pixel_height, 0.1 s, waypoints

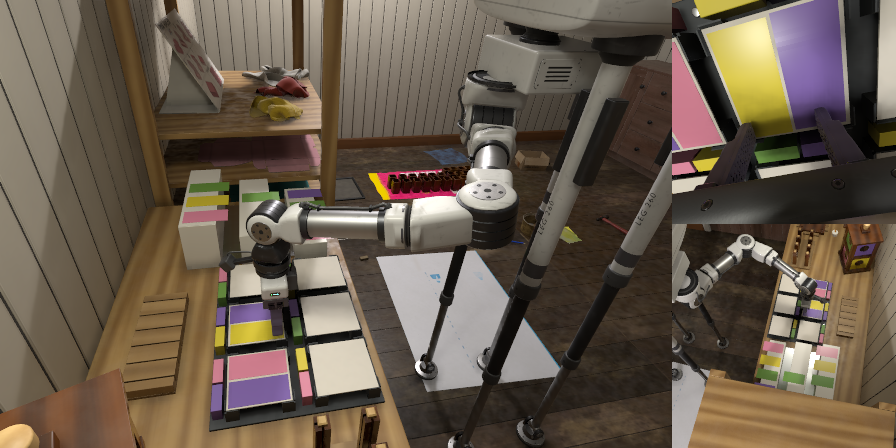R -99 612 574, 2 100 -6, -20 6 98, 62. Base. Camera 659, 2 55 83, 100 -4 0

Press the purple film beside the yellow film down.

R248320045502500501501 B500500500
